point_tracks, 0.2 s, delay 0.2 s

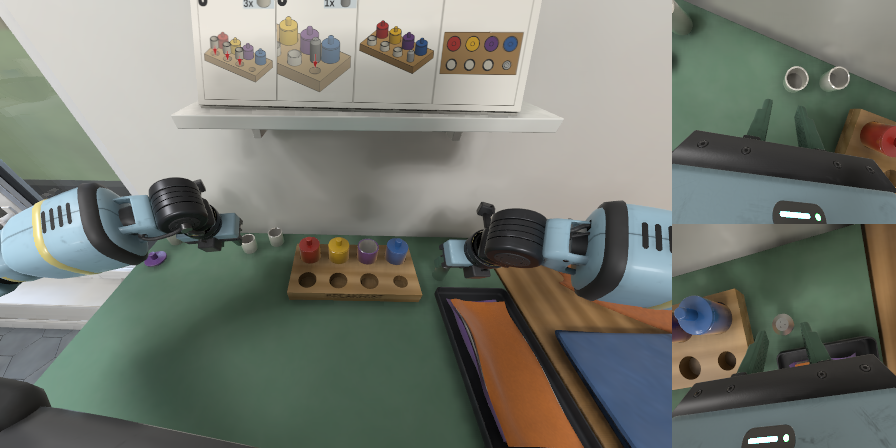R 273 93 534, 1 34 94, 100 2 -2, 46. L -265 44 558, -5 35 94, 99 -7 8, 33. Base. Head 8 42. Camera 507, 0 -74 -67
0: (479.5, 250.8, 0.421)
1: (435.6, 261.9, 0.534)
2: (463.5, 262.5, 0.533)
10: (205.0, 224.0, 0.446)
11: (239.5, 239.6, 0.560)
12: (217.6, 241.3, 0.556)
base: (0.000, 0.000, 0.000)
head: (0.140, 0.733)

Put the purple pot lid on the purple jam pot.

0: (479.2, 250.5, 0.421)
1: (435.5, 261.8, 0.534)
2: (463.5, 262.4, 0.533)
10: (172.5, 227.6, 0.455)
11: (211.7, 242.0, 0.570)
12: (189.5, 244.7, 0.563)
head: (0.141, 0.734)
